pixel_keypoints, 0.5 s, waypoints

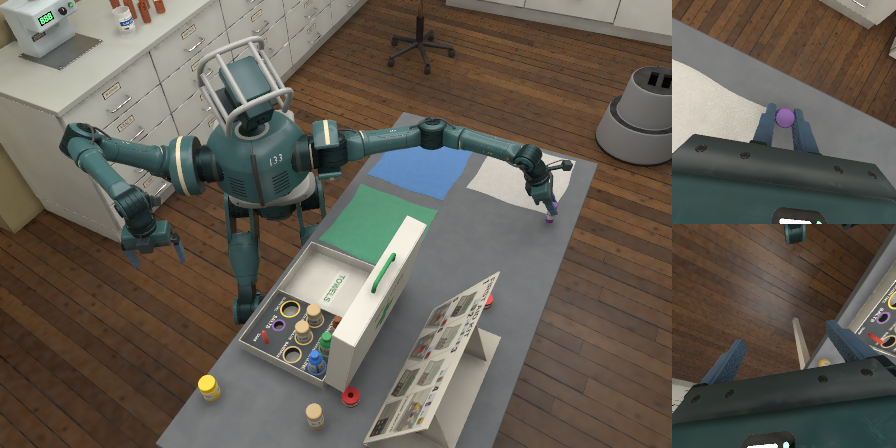R -459 92 1470, 8 67 74, 99 -11 0, 110. L 656 -50 1709, 54 66 52, -28 73 -63, 23. Base. Camera 1343, -8 -67 -74

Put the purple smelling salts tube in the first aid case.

R308506500 L693413475706462476708450473 B500500500
